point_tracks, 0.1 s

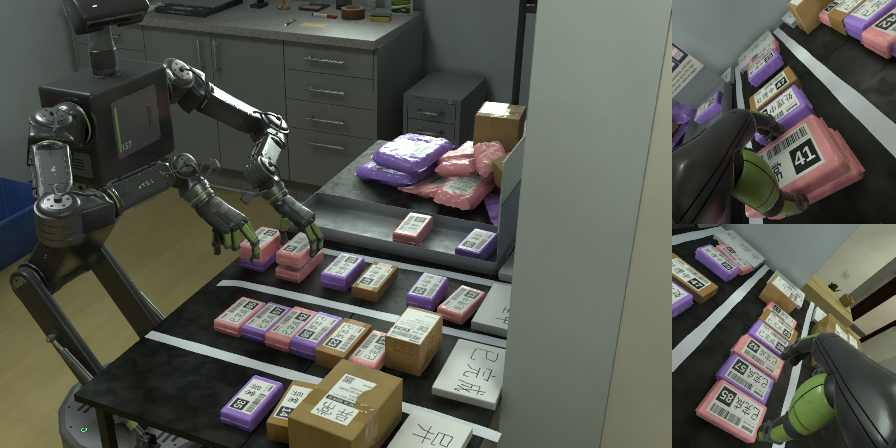R -225 64 1856, 8 90 42, 90 12 -43, 83, tips 15 -2 125, 24 96 126, 6 96 125, -10 40 66, -22 39 59. L -92 64 2128, 8 90 42, -90 -12 43, 66, tips 15 -4 125, 24 -85 125, 7 -85 125, -10 -43 56, -22 -41 51. Base. Camera 1073, -2 -89 -45
0: (227.3, 202.8, 1.806)
1: (215.6, 248.6, 1.878)
2: (254.3, 254.7, 1.834)
3: (0.015, -0.002, 0.125)
4: (0.024, 0.096, 0.126)
5: (0.006, 0.096, 0.125)
6: (-0.010, 0.040, 0.066)
7: (-0.022, 0.039, 0.059)
10: (294.6, 205.4, 2.077)
11: (284.8, 245.7, 2.146)
12: (314.1, 250.2, 2.109)
13: (0.015, -0.004, 0.125)
14: (0.024, -0.085, 0.125)
15: (0.007, -0.085, 0.125)
16: (-0.010, -0.043, 0.056)
17: (-0.022, -0.041, 0.051)
base: (0.000, 0.000, 0.000)

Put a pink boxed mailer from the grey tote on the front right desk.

0: (227.3, 202.7, 1.806)
1: (215.6, 248.5, 1.879)
2: (254.2, 254.5, 1.834)
6: (-0.010, 0.040, 0.065)
7: (-0.021, 0.039, 0.059)
10: (294.7, 209.6, 2.082)
11: (287.4, 250.0, 2.148)
12: (311.6, 253.7, 2.118)
13: (0.018, -0.039, 0.120)
14: (0.023, -0.067, 0.123)
15: (0.006, -0.069, 0.122)
16: (-0.011, -0.043, 0.056)
17: (-0.021, -0.041, 0.052)
